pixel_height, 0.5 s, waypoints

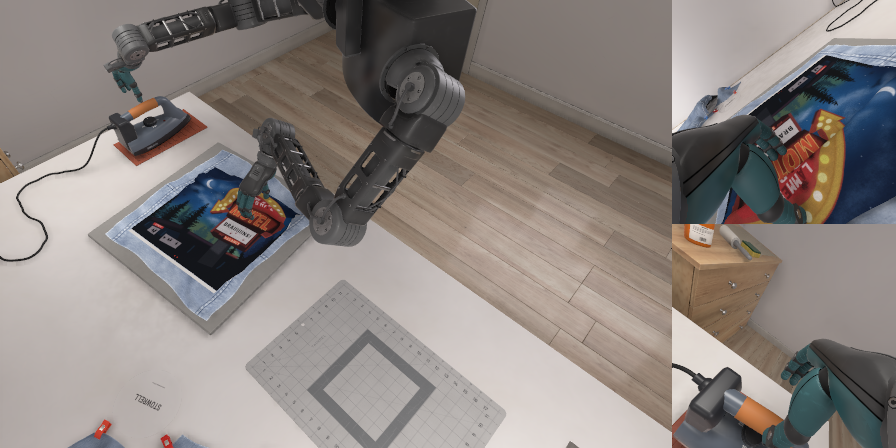R -628 801 1188, 2 100 1, -74 1 67, 66, tips 15 7 124, 21 88 126, 4 88 125, -12 88 122. L -227 948 859, 0 100 -2, 60 2 80, 70, tips 15 -4 124, 21 -89 125, 4 -89 125, -12 -90 122. Base. Camera 986, 1 77 64, 100 -1 0

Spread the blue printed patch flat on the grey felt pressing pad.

R131092185500500500501t500499500i500500500m500500500r500500500 L255205027500500500499t500499500i500500500m500500500r500500500 B500500500
